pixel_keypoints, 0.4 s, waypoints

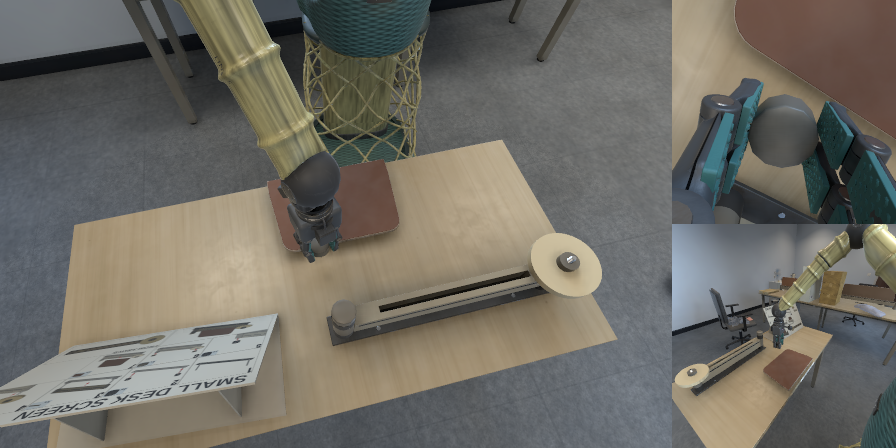R -36 39 719, 0 46 89, 88 -43 22, 41. Base. Camera 1507, -1 -46 -89

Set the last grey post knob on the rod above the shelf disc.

R531482471521543470532510481 B500500500
